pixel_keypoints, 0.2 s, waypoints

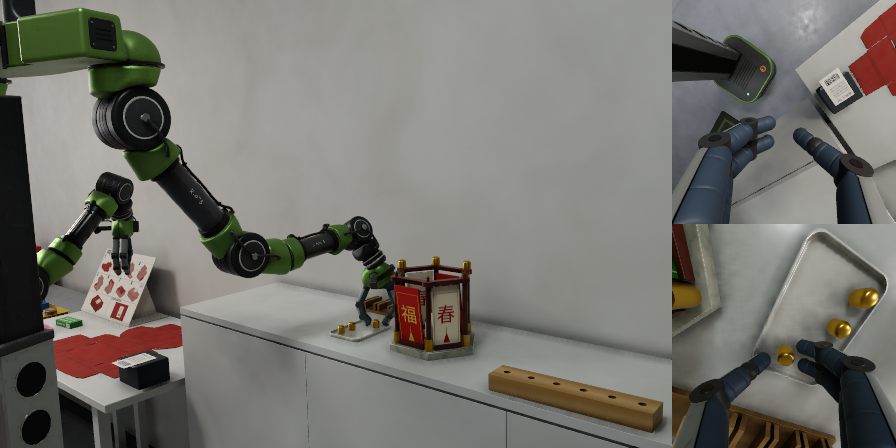R 107 250 1664, -5 99 15, -99 -7 15, 28, tips 0 -23 145, 12 22 147, -12 22 146. L -591 124 1773, 2 100 5, -6 -5 100, 19, tips 0 19 145, 12 -18 147, -12 -18 146. Base. Camera 509, -3 -99 -14

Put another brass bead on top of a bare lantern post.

R542574500547642500531639500t500504500i500496500m500496500 L288501500291563502287566498t500500500i500500499m500500500 B500500500
